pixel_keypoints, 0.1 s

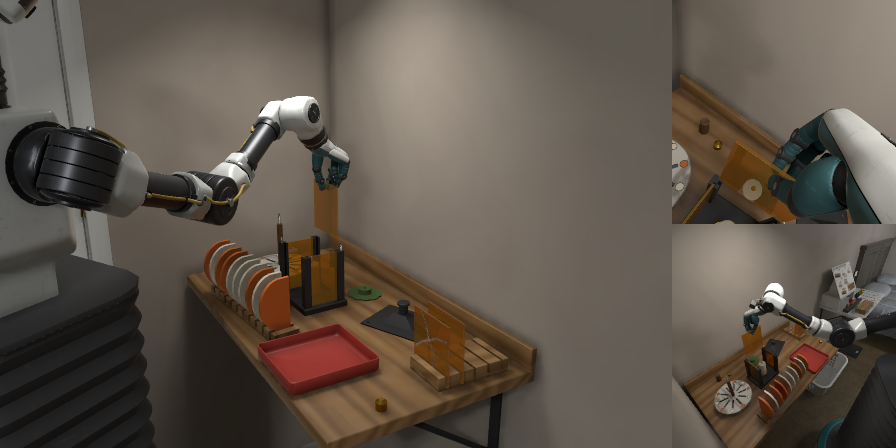R -27 -95 1525, -12 89 44, 79 -18 58, 0, tips 17 41 123, 21 56 123, 3 54 121, -10 40 66, -22 39 60. Base. Camera 666, -1 -95 -30

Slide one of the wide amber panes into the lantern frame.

R494378501485447501491445501t502514494i499492497m501496498r500500500l500500500 B500500500
